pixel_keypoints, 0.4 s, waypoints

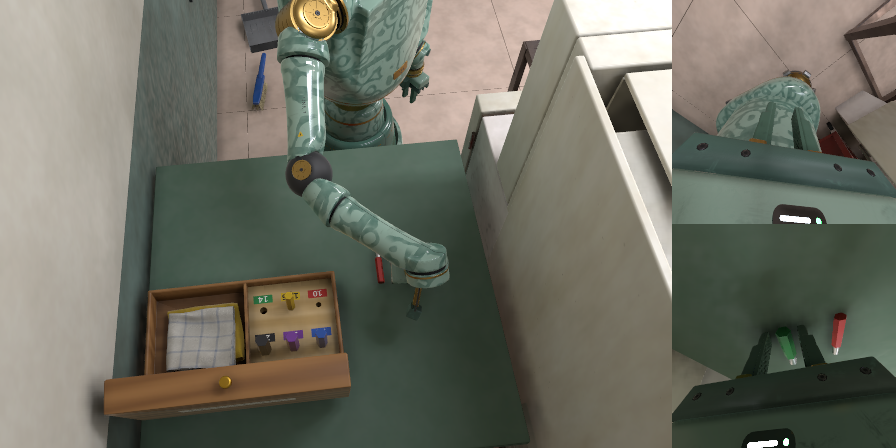R 168 109 1330, 2 16 99, -100 4 1, 37. L 241 -422 2047, 2 49 87, 67 64 -37, 24. Base. Camera 2086, -2 -50 -87

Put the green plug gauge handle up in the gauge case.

R583566501582573501571575501 L575270500 B500500500
